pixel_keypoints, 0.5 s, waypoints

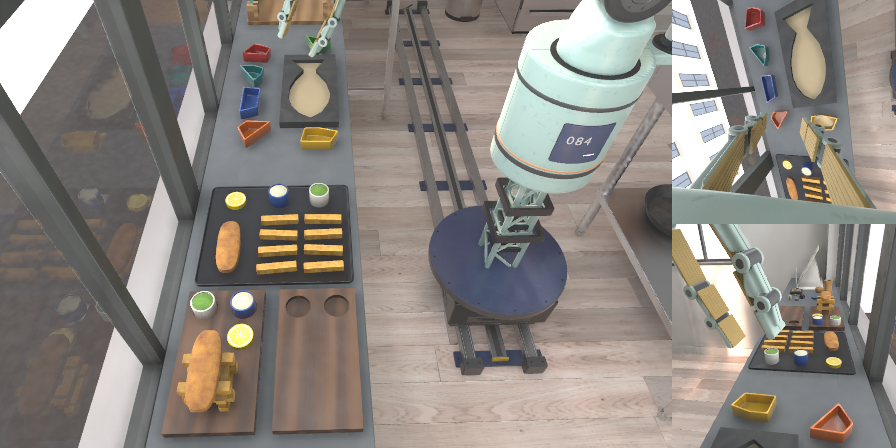R -78 -425 1067, -41 58 70, 86 49 10, 67. Camera 793, 1 -64 -76

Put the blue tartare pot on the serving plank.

R480188468442254454473266482
